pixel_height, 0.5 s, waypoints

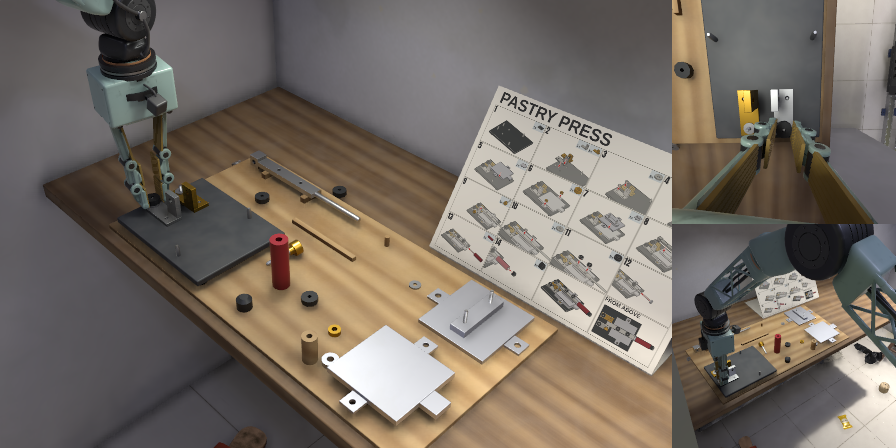R -332 776 1136, 0 100 0, -82 1 -58, 25. Base. Camera 844, 0 60 80, 100 0 0

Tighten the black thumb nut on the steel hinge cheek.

R150189069500577500475 B500500500
